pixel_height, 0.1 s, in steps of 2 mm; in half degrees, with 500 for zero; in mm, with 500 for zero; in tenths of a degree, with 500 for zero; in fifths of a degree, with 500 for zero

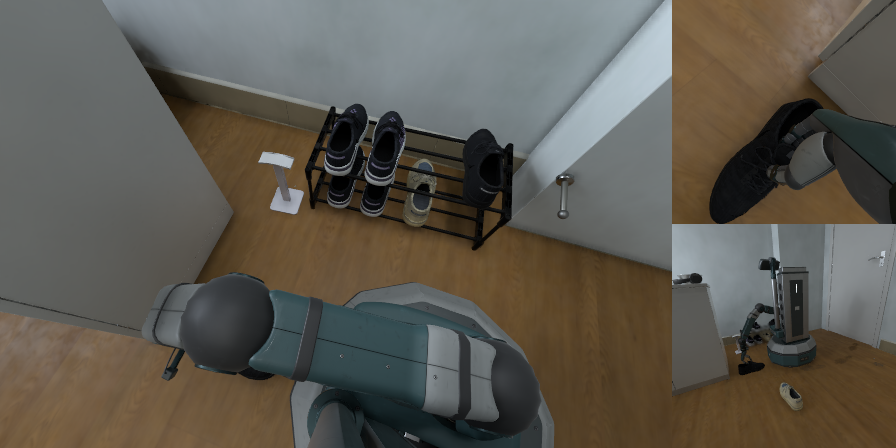R -302 841 66, 56 80 -23, -74 60 30, 18, tips 15 29 124, 21 62 125, 4 63 125. Base. Head 20 63. Camera 947, 0 89 45, 100 0 0

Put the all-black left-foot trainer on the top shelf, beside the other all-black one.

R217346061500500500484t501510497i500491497m500496498 B500500500
